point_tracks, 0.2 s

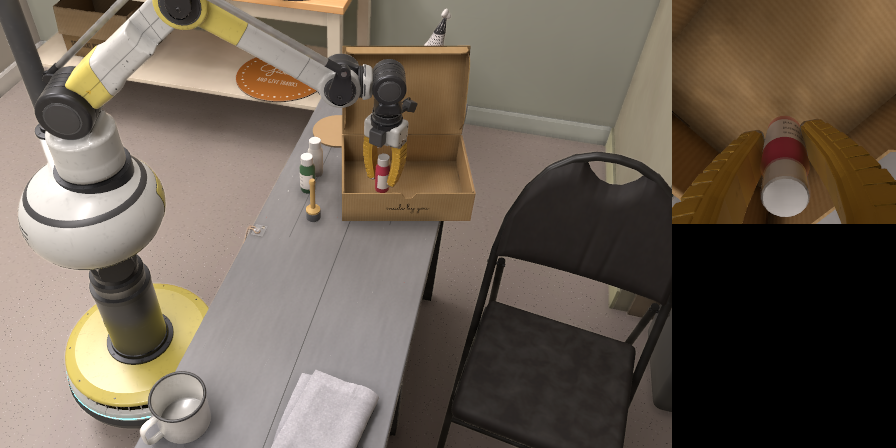R 110 -107 1515, 0 71 70, 84 38 -40, 31. Camera 1054, 0 -71 -70
0: (384.6, 135.9, 1.431)
1: (372.7, 173.5, 1.525)
2: (391.6, 181.2, 1.505)

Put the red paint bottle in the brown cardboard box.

0: (384.1, 146.7, 1.451)
1: (373.0, 183.3, 1.544)
2: (390.2, 190.6, 1.526)
